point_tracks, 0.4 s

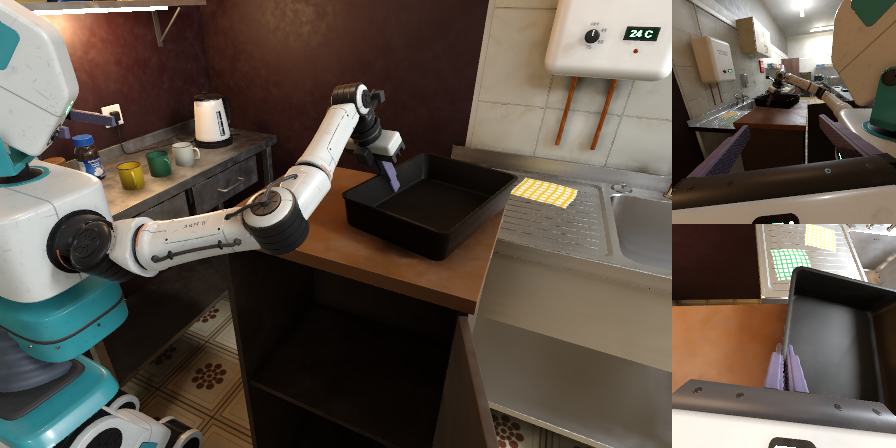R 133 -92 974, 40 56 73, 75 25 -61, 4. L -574 -226 948, 97 18 -17, -23 40 -89, 128. Camera 1530, 0 -87 -49
0: (374.0, 149.4, 0.887)
1: (386.7, 183.1, 0.981)
2: (395.1, 185.0, 0.967)
10: (42.8, 118.3, 0.968)
11: (60.3, 131.8, 0.882)
12: (109.7, 119.7, 1.014)

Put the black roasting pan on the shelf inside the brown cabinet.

0: (377.6, 150.2, 0.831)
1: (393.4, 186.1, 0.922)
2: (401.3, 187.0, 0.910)
10: (42.3, 118.2, 0.968)
11: (59.9, 131.9, 0.881)
12: (109.4, 119.7, 1.013)
